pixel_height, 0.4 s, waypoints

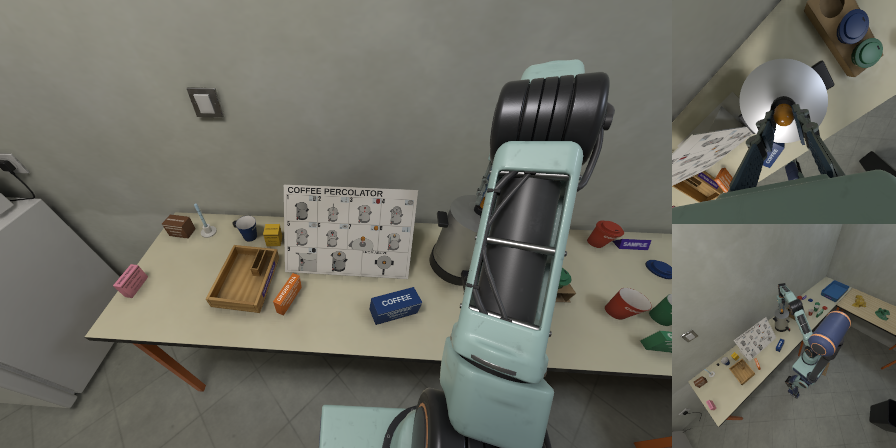R 421 468 566, 0 100 -1, 88 0 -48, 30. Base. Camera 770, 0 71 71, 100 0 0

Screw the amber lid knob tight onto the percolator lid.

R488199301500444500517 B500500500
